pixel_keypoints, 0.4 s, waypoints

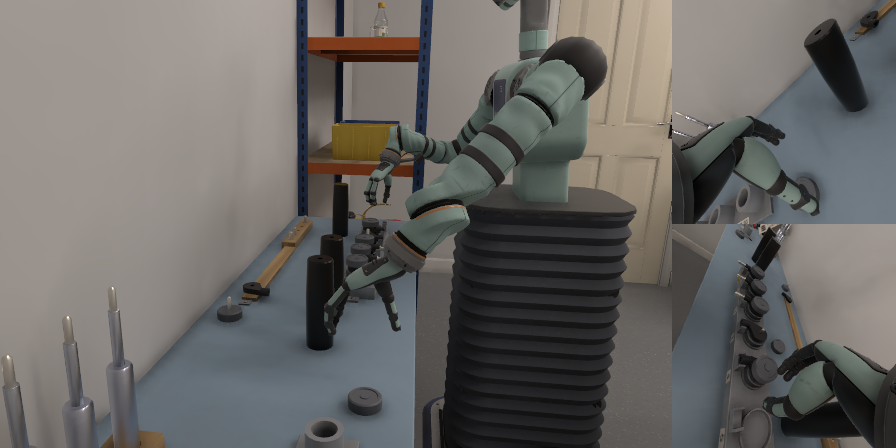R 128 -69 1557, -1 97 25, -75 16 -64, 33, tips 12 17 104, 17 62 105, 3 62 105. L 42 151 790, -1 97 26, 100 0 3, 81, tips 13 8 104, 18 -87 105, 4 -87 106. Base. Camera 451, 1 -97 -25

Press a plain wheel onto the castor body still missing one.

R543403500549462502535466498t500500500m500500500 L531602454564719455493720455t500500501i500500500m500500500 B500500500
